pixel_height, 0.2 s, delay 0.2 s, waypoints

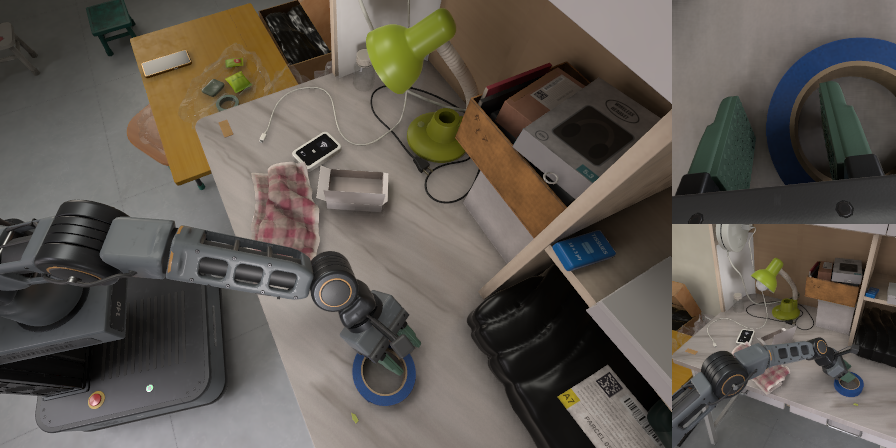R 93 665 96, 60 67 -45, -61 1 -79, 44. Camera 692, -2 89 46, 100 2 0

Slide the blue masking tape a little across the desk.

R397341080499500501540
